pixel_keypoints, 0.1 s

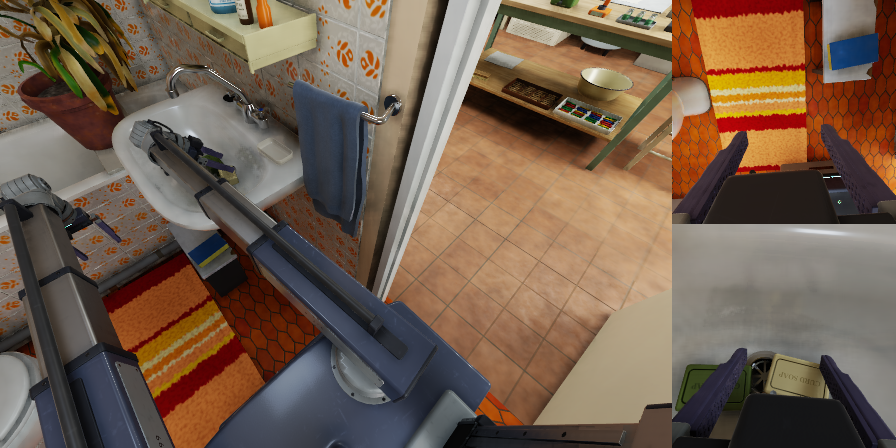R -377 -209 934, 55 11 83, 61 63 -48, 80. L -688 68 808, 0 59 80, 74 -54 40, 80. Camera 1383, 0 -59 -80

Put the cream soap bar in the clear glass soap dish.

R354390497387400493394424482 L234497500
